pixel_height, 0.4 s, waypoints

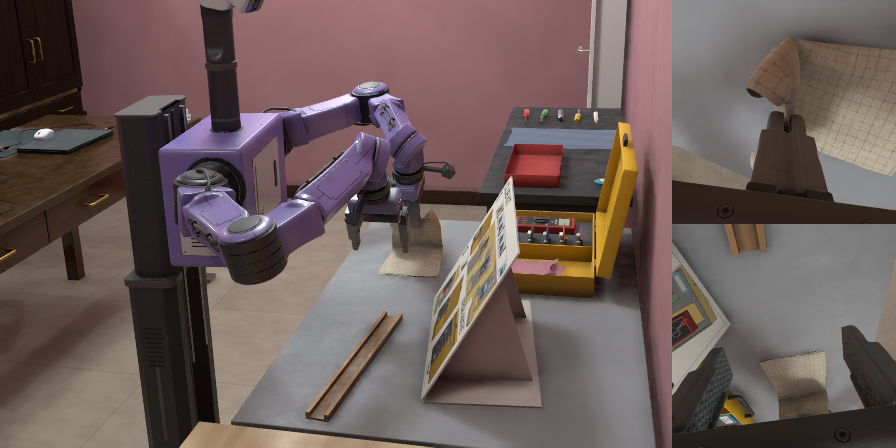R 62 607 1656, 11 93 36, -96 0 27, 90. L 149 662 1949, 10 93 35, -26 36 -90, 4. Base. Camera 756, -1 32 95, 100 4 0

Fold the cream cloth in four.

R380242149500500500500 L407243060520500493496 B500500500
